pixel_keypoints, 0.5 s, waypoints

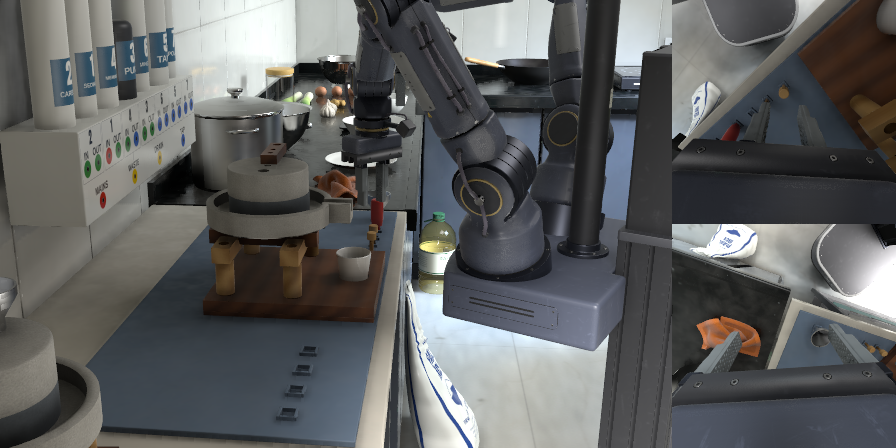R 165 -266 1913, 0 95 30, 29 29 -91, 110. L 68 -51 1627, 1 96 29, -79 19 -58, 34. Base. Camera 565, 0 -95 -30

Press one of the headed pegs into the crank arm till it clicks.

R574240500562315500583329500 L535386504523481505545474505 B500500500
